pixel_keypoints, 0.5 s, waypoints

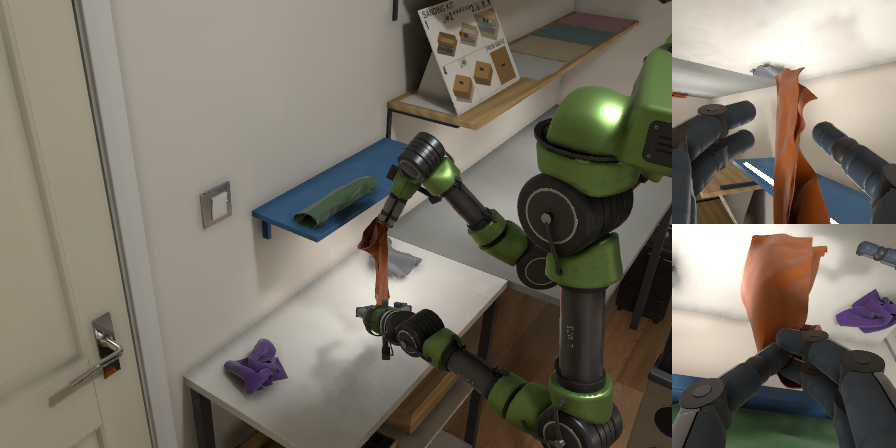R 118 -11 1531, -34 73 60, -31 51 -80, 0, tips 0 -5 146, 12 3 147, -12 2 148. L 111 197 1525, 7 -6 100, -100 -4 7, 41, tips 0 29 145, 12 -28 147, -12 -29 147. Camera 1093, 1 -87 -50

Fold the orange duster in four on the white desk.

R571432500551487502549495498t500513494i500491496m500489495 L513633503514618503539626495t500500501i500500500m500501501
